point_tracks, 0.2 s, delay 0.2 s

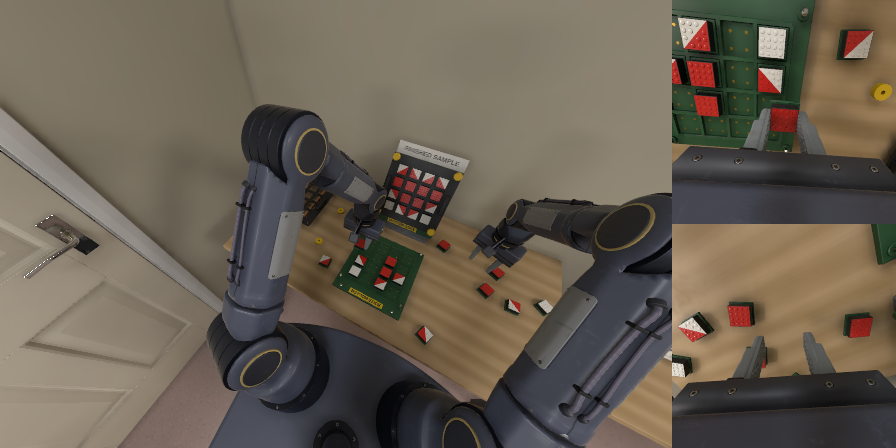R 447 117 726, 0 60 80, -63 -62 47, 46. L 82 60 772, 0 61 80, -87 -39 29, 31. Base. Camera 1546, 0 -60 -80
0: (502.7, 239.7, 0.630)
1: (490.5, 268.7, 0.710)
2: (470.8, 253.6, 0.741)
10: (363.7, 218.7, 0.676)
11: (353.0, 238.3, 0.779)
12: (367.2, 244.8, 0.764)
base: (0.000, 0.000, 0.000)

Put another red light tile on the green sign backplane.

0: (526.6, 246.0, 0.643)
1: (511.5, 274.5, 0.722)
2: (492.5, 258.3, 0.755)
10: (370.9, 224.6, 0.691)
11: (360.2, 243.1, 0.794)
12: (373.4, 249.2, 0.779)
